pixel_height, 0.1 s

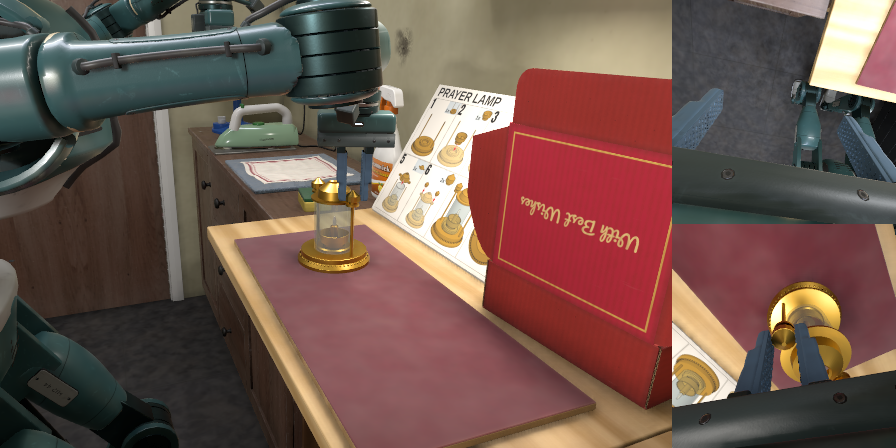R 30 227 789, -1 100 0, -100 -1 -5, 22. L -227 84 1092, 0 100 0, 37 0 -93, 110. Base. Camera 363, 1 33 94, 100 -2 0

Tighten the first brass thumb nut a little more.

R352191137499500500515 L218075280 B500500500
